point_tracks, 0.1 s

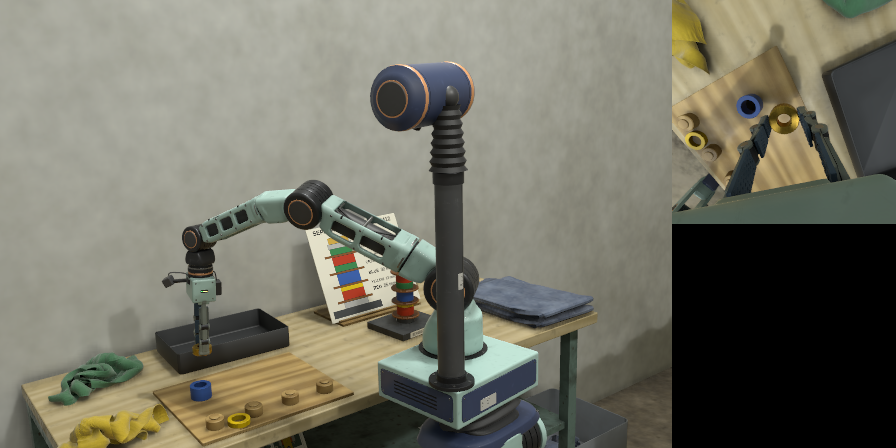R -348 308 1873, -2 98 19, -36 -19 91, 48. Base. Camera 1674, -5 -97 -22
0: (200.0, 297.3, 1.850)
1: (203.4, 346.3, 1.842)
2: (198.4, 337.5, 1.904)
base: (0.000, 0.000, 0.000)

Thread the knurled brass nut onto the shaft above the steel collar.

0: (216.9, 285.0, 1.873)
1: (220.5, 332.5, 1.870)
2: (215.5, 325.6, 1.923)
